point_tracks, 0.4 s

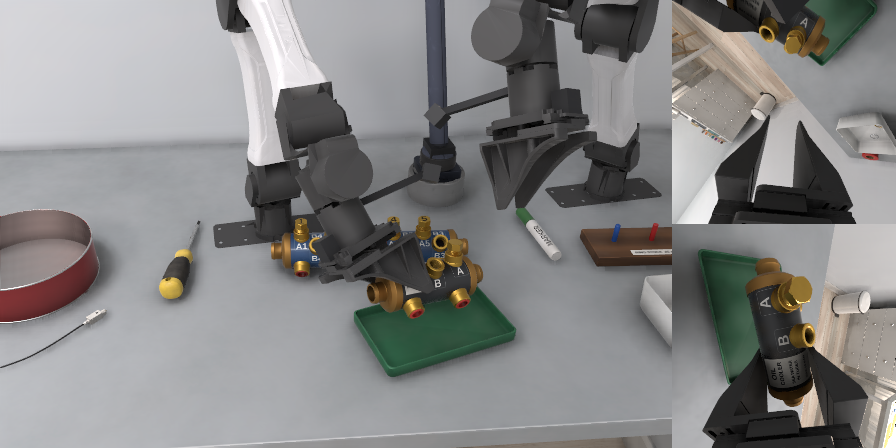R 101 77 865, 47 87 10, 39 -10 -92, 53. L 208 -30 806, 9 100 -1, 75 -6 66, 36. Camera 636, 0 -83 -55
0: (370.2, 200.4, 0.852)
1: (400.8, 283.6, 0.898)
2: (429.1, 282.4, 0.831)
10: (500.5, 97.6, 0.807)
11: (522.9, 197.1, 0.824)
12: (495.7, 199.0, 0.788)

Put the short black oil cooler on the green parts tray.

0: (376.5, 217.4, 0.855)
1: (407.2, 293.1, 0.911)
2: (430.2, 300.2, 0.853)
10: (527.8, 96.0, 0.783)
11: (553.1, 197.5, 0.803)
12: (530.2, 200.5, 0.763)
